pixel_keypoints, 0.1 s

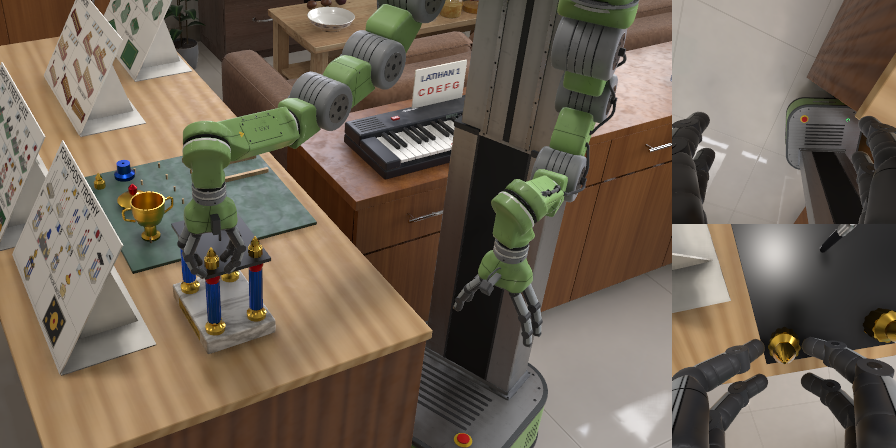R -229 74 1578, -4 81 58, 94 -16 29, 32, tips 18 -24 146, 18 24 147, -18 24 146, -18 -24 146. L 303 175 1589, -4 81 58, -78 -39 49, 126, tips 18 74 147, 18 -74 147, -18 -74 147, -18 74 147. Base. Camera 1956, 4 -82 -58

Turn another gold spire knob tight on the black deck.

R379477503373564499391548507t500500500i500500500m500500500r500500500 B500500500
